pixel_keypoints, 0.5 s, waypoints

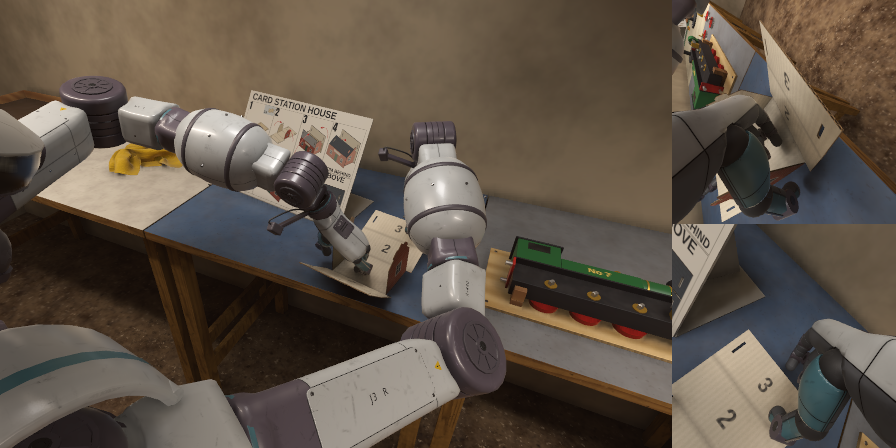R 187 1 1019, -7 95 32, 21 -30 93, 39, tips 22 17 145, 22 99 147, 8 54 93. L 15 83 932, -4 43 90, -86 -47 19, 39, tips 22 -17 146, 22 -99 146, 8 -54 93. Base. Camera 615, 2 -83 -56

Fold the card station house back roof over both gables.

R575438486568512490569503484t500500500i500500500m500500500 L510526507494545506518567506t500501500i499489502m500500500
